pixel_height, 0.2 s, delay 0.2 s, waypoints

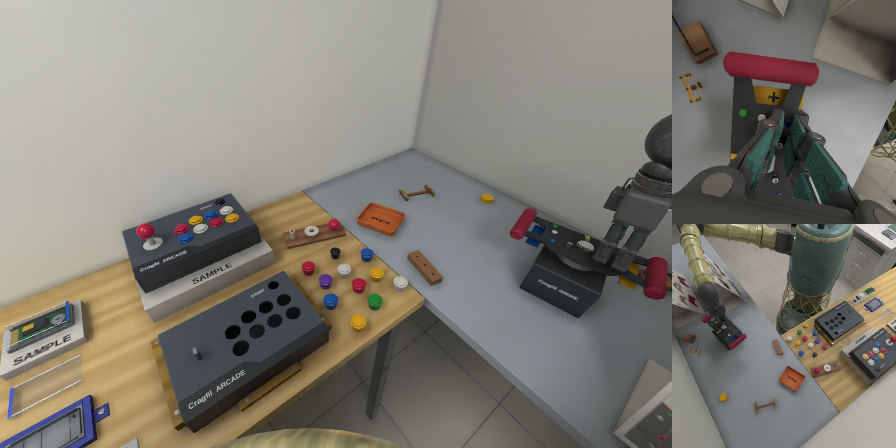R 541 422 400, 7 99 -9, -78 0 -62, 13. Base. Camera 576, 0 65 76, 100 0 0

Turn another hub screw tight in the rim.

R614252155500454500494 B500500500
